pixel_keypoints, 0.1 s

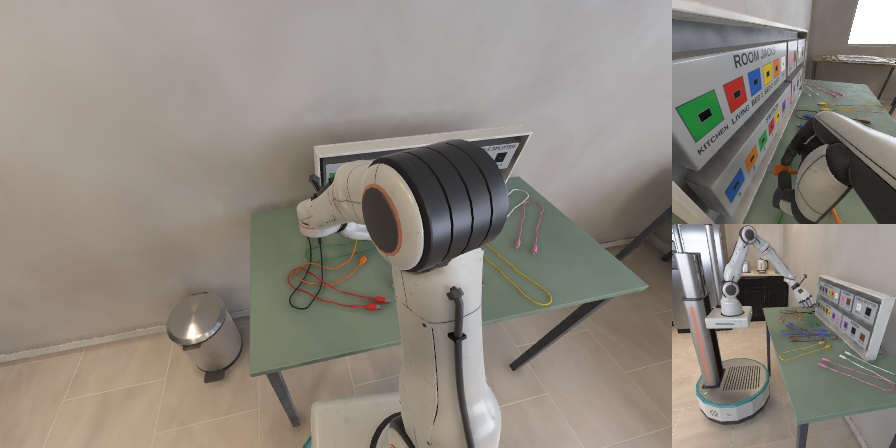R 55 -5 915, -11 21 97, 98 -16 14, 0, tips 22 52 154, 26 82 157, 9 64 89, -14 61 80, -31 59 72. Base. Camera 731, 0 -72 -70

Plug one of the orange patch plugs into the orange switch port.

R522482502513496502519494502t507532480i507467476m500500500r500500500l501500500 B500500500
